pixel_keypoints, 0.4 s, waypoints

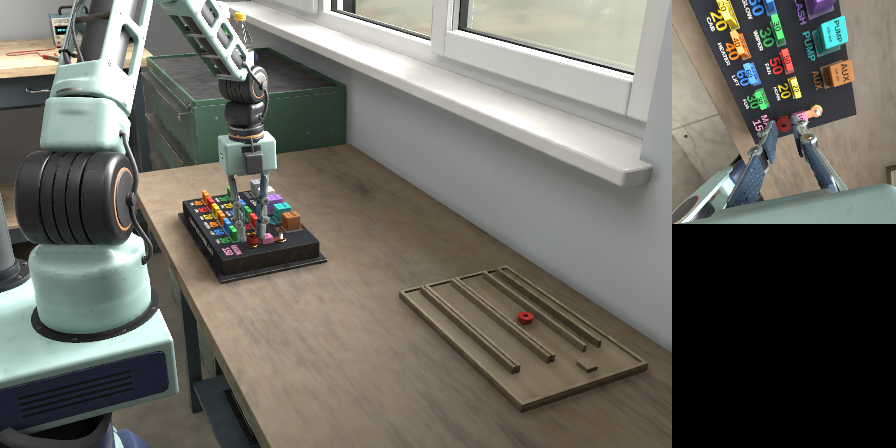R -163 8 1337, 0 91 41, 93 -15 33, 25. Base. Camera 645, 0 -91 -41

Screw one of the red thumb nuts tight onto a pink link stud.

R412417499401508496429500502 B500500500
